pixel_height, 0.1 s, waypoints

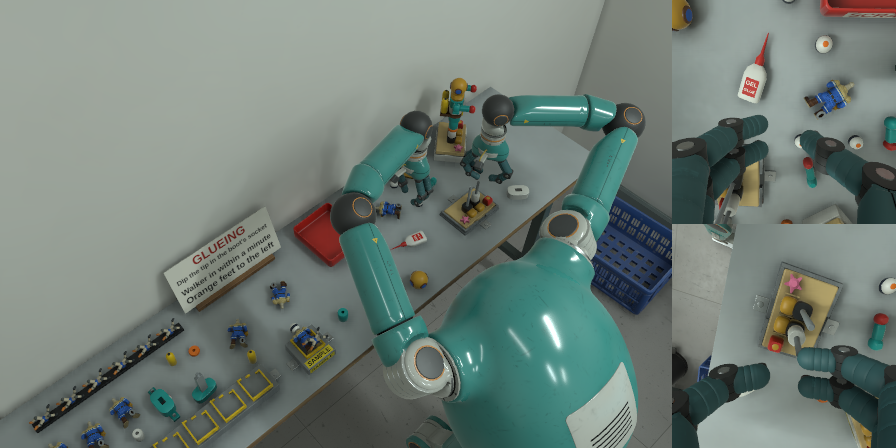R 338 1330 1148, 1 100 0, -88 1 47, 19, tips 0 -19 130, 12 17 131, -12 17 131. L 148 1334 1106, 1 100 0, -66 0 75, 25, tips 0 21 145, 12 -21 147, -12 -20 147. Base. Camera 1475, -3 80 60, 100 3 0

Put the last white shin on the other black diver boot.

R484177145500500500501t500500500i500500500m500499500 L410192141500500500501t500500500i500500500m500500500 B506540499
